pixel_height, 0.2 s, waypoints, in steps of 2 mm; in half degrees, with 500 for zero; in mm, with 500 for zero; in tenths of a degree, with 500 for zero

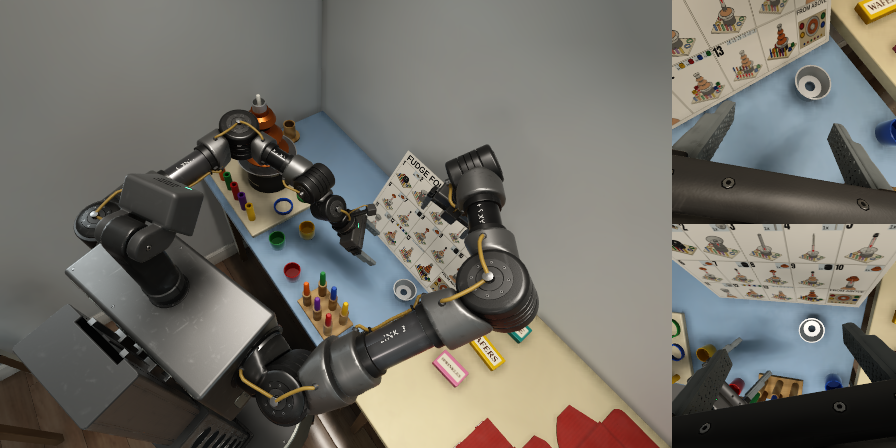R 305 779 534, -3 97 23, 77 17 -61, 110. L 149 961 555, 65 75 -12, -17 0 -98, 92. Base. Camera 1867, 3 83 55, 100 -4 0

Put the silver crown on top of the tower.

R444218544 L386260438499510497500 B500500500
